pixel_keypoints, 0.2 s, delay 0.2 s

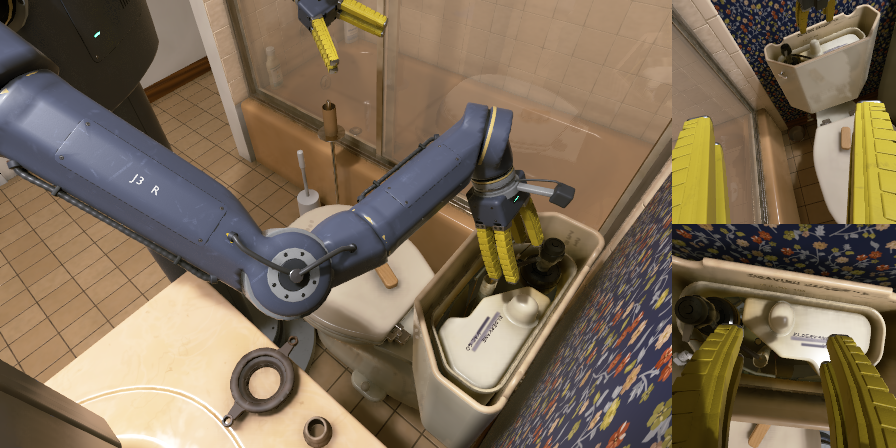R 310 59 717, 42 78 46, -64 61 -46, 73. L 53 -366 877, 67 74 -11, -74 64 -19, 110. Camera 978, -7 -64 -77

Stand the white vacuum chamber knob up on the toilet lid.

R668494533695550526672598534 L486180500501264500546212500
